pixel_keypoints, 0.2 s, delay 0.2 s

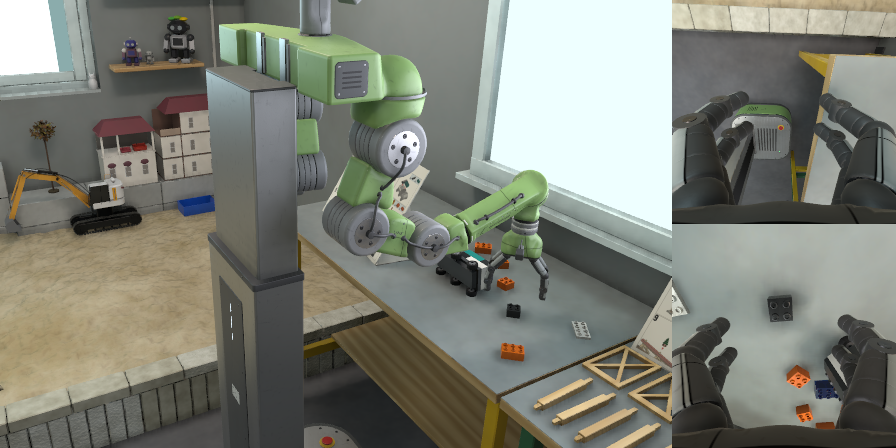R 436 153 1496, -2 92 39, -95 -14 28, 112, tips 19 -64 147, 18 64 147, -18 64 147, -18 -64 147. L -241 -66 1983, -2 92 40, 86 -19 47, 72, tips 18 44 147, 18 -44 146, -18 -43 147, -18 43 147. Base. Camera 798, 2 -92 -40

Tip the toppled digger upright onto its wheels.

R677469532692552506642525537t500500500i500500500m500500500r500500500 L424415500437465499413472501t500500500i500500500m500500500r500500500 B500500500
